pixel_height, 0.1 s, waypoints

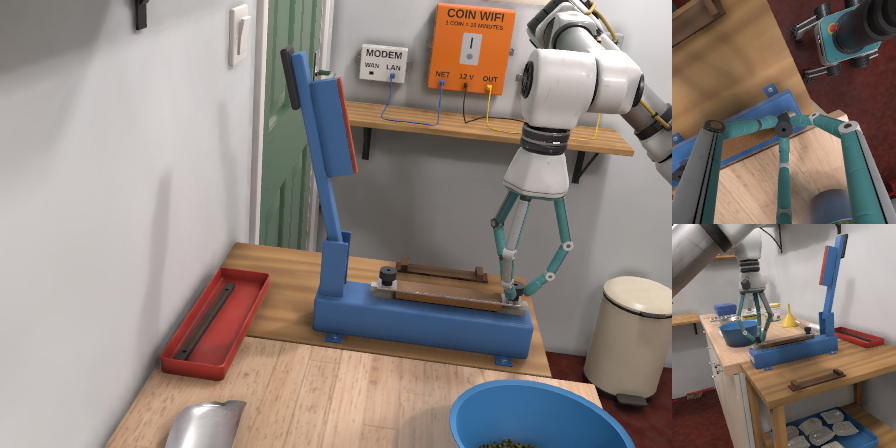R 290 449 889, 0 100 0, 44 0 -90, 20, tips 0 -16 199, 14 8 199, -14 9 199. Camera 545, 3 39 92, 100 -8 0

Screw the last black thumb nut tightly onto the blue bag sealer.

R514286096500604500485t500505499i491498497m507494498
